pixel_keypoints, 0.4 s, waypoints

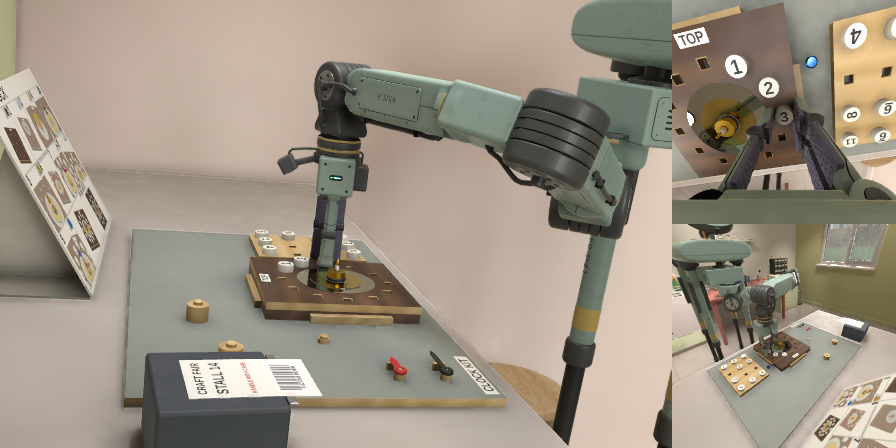R -15 41 1215, -11 97 23, -2 -24 97, 24. Base. Camera 383, 11 -97 -24

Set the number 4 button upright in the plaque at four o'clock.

R499416499489541494489526503 B500500500
